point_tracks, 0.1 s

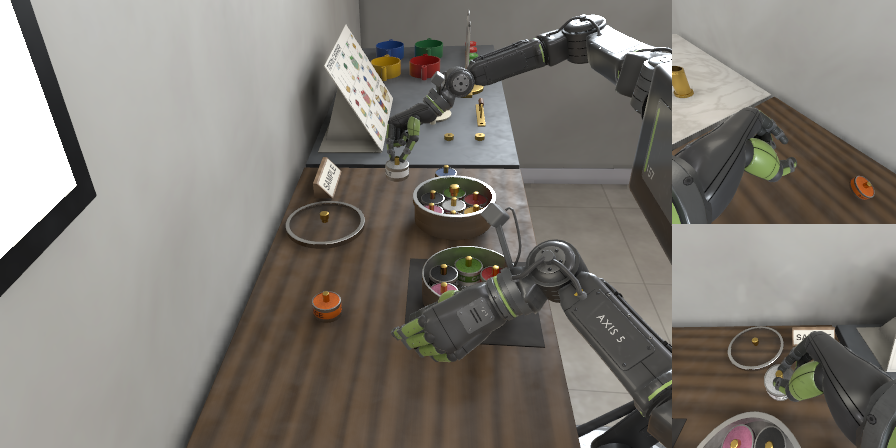R 146 -162 1409, -20 98 -1, -90 -18 40, 1, tips 15 34 124, 16 57 126, 7 44 66, -10 40 58, -22 41 53. L 103 145 851, -50 28 82, 71 -42 57, 13, tips 15 -27 124, 15 -66 125, 7 -44 74, -10 -40 66, -21 -39 60. Base. Camera 778, -7 -84 -54
0: (406.5, 105.9, 1.410)
1: (400.5, 155.7, 1.405)
2: (392.2, 154.5, 1.413)
3: (0.015, 0.034, 0.124)
4: (0.016, 0.057, 0.126)
5: (0.007, 0.044, 0.066)
6: (-0.010, 0.040, 0.058)
7: (-0.022, 0.041, 0.053)
10: (463.1, 310.9, 0.752)
11: (414.2, 317.9, 0.860)
12: (399.4, 329.8, 0.841)
13: (0.015, -0.027, 0.124)
14: (0.015, -0.066, 0.125)
15: (0.007, -0.044, 0.074)
16: (-0.010, -0.040, 0.066)
17: (-0.021, -0.039, 0.060)
base: (0.000, 0.000, 0.000)

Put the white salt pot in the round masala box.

0: (412.6, 113.4, 1.369)
1: (408.5, 164.7, 1.362)
2: (400.2, 163.8, 1.369)
3: (0.017, 0.048, 0.120)
4: (0.018, 0.043, 0.121)
5: (0.007, 0.044, 0.064)
6: (-0.010, 0.041, 0.057)
7: (-0.021, 0.042, 0.051)
10: (463.3, 310.9, 0.752)
11: (414.4, 317.8, 0.860)
12: (399.6, 329.8, 0.841)
